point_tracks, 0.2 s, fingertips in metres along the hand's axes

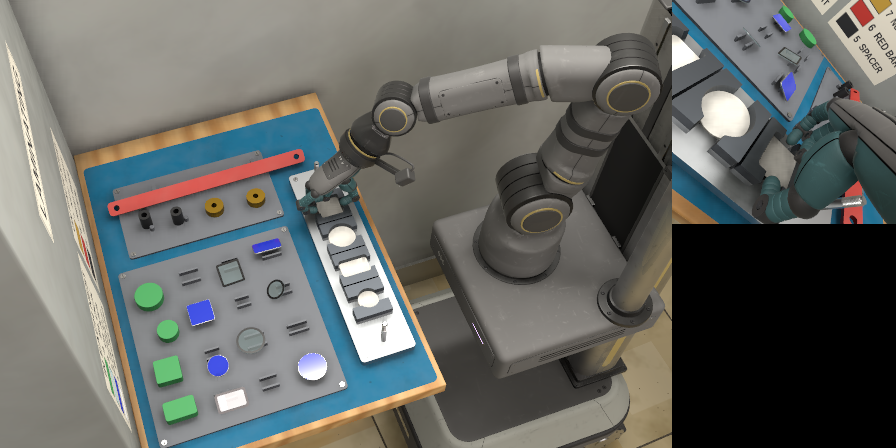R -12 -24 1385, -1 55 84, -95 26 -18, 23, tips 13 14 90, 13 64 91, 5 36 62. Base. Camera 1980, 0 -55 -83
0: (327.4, 161.6, 1.285)
1: (340.5, 204.3, 1.389)
2: (314.5, 211.5, 1.382)
3 thumb: (0.013, 0.014, 0.090)
4 index: (0.013, 0.064, 0.091)
5 middle: (0.005, 0.036, 0.062)
base: (0.000, 0.000, 0.000)

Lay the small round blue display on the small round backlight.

0: (327.2, 158.8, 1.279)
1: (340.3, 201.9, 1.383)
2: (314.4, 209.0, 1.376)
3 thumb: (0.013, 0.015, 0.090)
5 middle: (0.005, 0.037, 0.062)
